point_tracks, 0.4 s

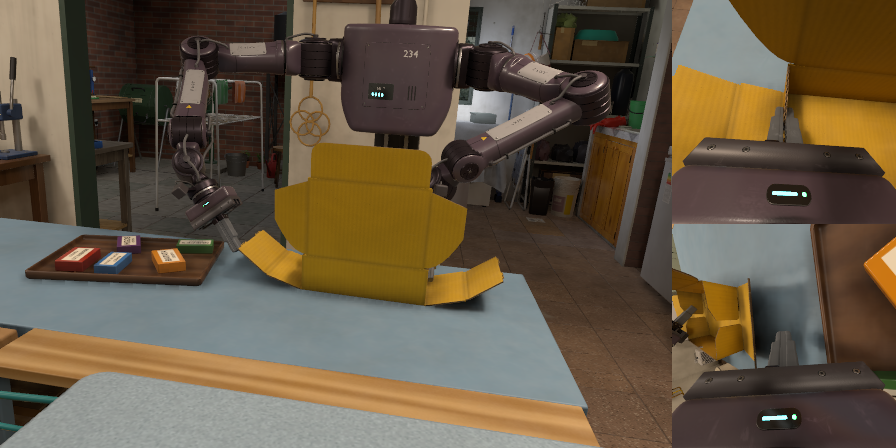R -219 47 1130, 51 85 -10, -82 52 22, 0. L 181 99 1027, -18 87 -46, -98 -11 18, 2. Base. Camera 1200, 6 -96 -26
0: (207.5, 198.0, 1.142)
1: (238.0, 242.4, 1.128)
2: (230.8, 247.1, 1.133)
10: (432.1, 220.7, 1.082)
11: (420.7, 272.6, 1.029)
12: (432.1, 274.0, 1.025)
base: (0.000, 0.000, 0.000)

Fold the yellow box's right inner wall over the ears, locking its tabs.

0: (218.4, 193.8, 1.105)
1: (252.1, 238.4, 1.094)
2: (244.6, 243.6, 1.098)
10: (431.3, 226.4, 1.089)
11: (420.7, 277.3, 1.032)
12: (431.1, 278.6, 1.028)
base: (0.000, 0.000, 0.001)
